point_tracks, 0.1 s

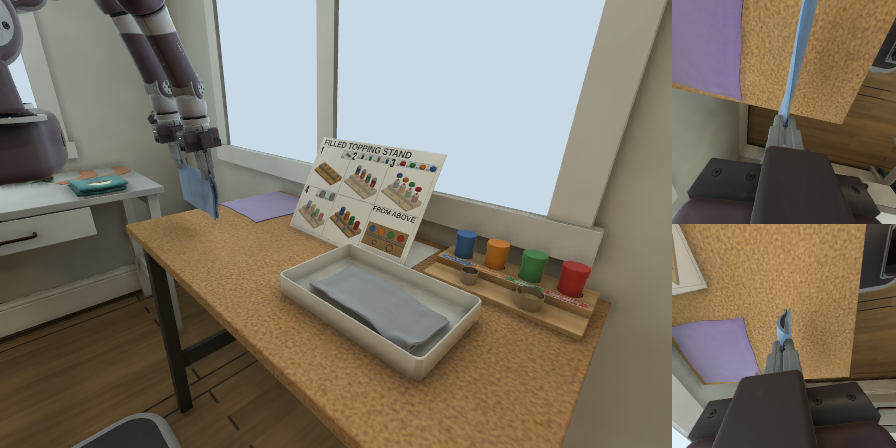R -356 -137 907, 5 90 44, -70 34 -62, 5. L -491 -191 1032, 5 90 44, -70 34 -62, 5. Base. Camera 393, 2 -93 -37
0: (196.4, 129.4, 0.855)
1: (210.9, 172.6, 0.915)
2: (202.3, 174.8, 0.899)
10: (169.3, 123.4, 0.980)
11: (175.6, 163.5, 1.025)
12: (183.4, 161.7, 1.040)
base: (0.000, 0.000, 0.000)

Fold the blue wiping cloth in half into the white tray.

0: (196.3, 125.1, 0.850)
1: (211.6, 168.6, 0.910)
2: (203.2, 170.9, 0.895)
10: (168.9, 119.5, 0.975)
11: (176.1, 159.9, 1.021)
12: (183.8, 158.1, 1.036)
